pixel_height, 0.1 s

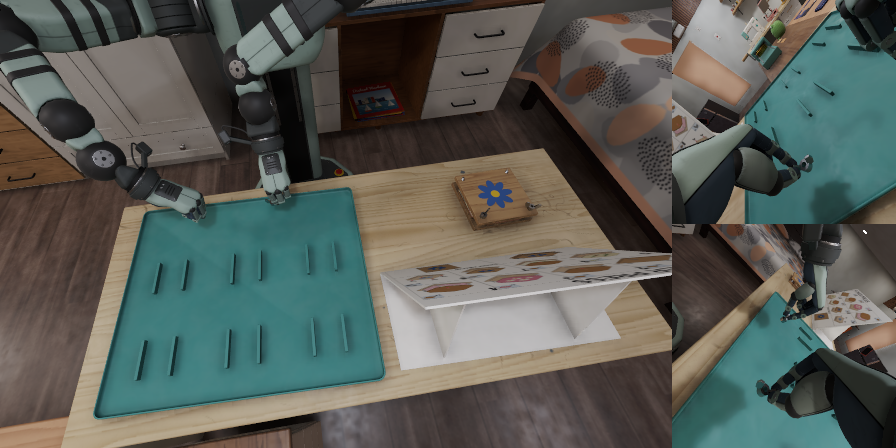R -325 552 364, 1 100 -1, 99 -1 -15, 0, tips 12 32 104, 14 43 105, 6 37 54, -8 34 49. L -154 551 402, 0 100 1, -26 -1 97, 0, tips 12 -32 104, 15 -42 105, 6 -37 55, -8 -34 49. Base. Camera 619, -3 85 52, 100 4 0

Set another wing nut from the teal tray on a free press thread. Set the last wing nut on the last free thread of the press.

R199215066t503510496i502489496m500501499r500500499 L277199067t501491497i501509496m500499498r500499498 B500500500
